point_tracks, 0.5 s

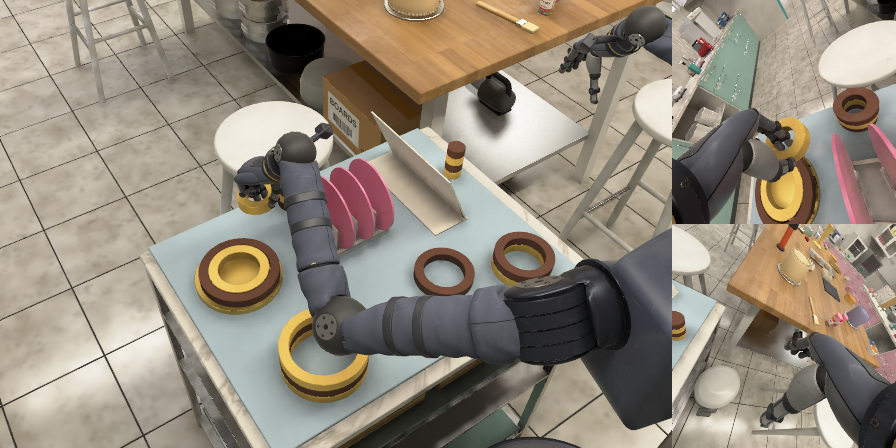R 530 -308 1456, 0 68 74, -31 -70 64, 96, tips 15 -12 123, 21 106 124, 4 106 125, -13 107 122, -28 104 102. L -143 -52 1357, -1 67 74, 77 47 -42, 14, tips 15 -31 125, 24 -59 126, 6 -61 125, -10 -41 60, -22 -41 54. Base. Camera 1128, 0 -67 -74
0: (594.2, 33.0, 1.368)
1: (593.2, 97.2, 1.419)
2: (564.2, 67.1, 1.494)
3: (0.015, -0.012, 0.123)
4: (0.021, 0.106, 0.124)
5: (0.004, 0.106, 0.125)
6: (-0.013, 0.107, 0.122)
7: (-0.028, 0.104, 0.102)
10: (260.0, 153.3, 1.268)
11: (270.7, 201.3, 1.350)
12: (258.6, 193.6, 1.364)
13: (0.015, -0.031, 0.125)
14: (0.024, -0.059, 0.126)
15: (0.006, -0.061, 0.125)
16: (-0.010, -0.041, 0.060)
17: (-0.022, -0.041, 0.054)
base: (0.000, 0.000, 0.000)

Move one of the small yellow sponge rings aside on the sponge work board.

0: (594.2, 33.0, 1.368)
1: (593.3, 97.2, 1.419)
2: (564.2, 67.0, 1.493)
10: (281.0, 209.0, 1.227)
11: (288.4, 253.6, 1.311)
12: (281.1, 248.4, 1.320)
13: (0.015, -0.037, 0.123)
14: (0.023, -0.055, 0.125)
15: (0.006, -0.059, 0.124)
16: (-0.010, -0.042, 0.059)
17: (-0.021, -0.041, 0.053)
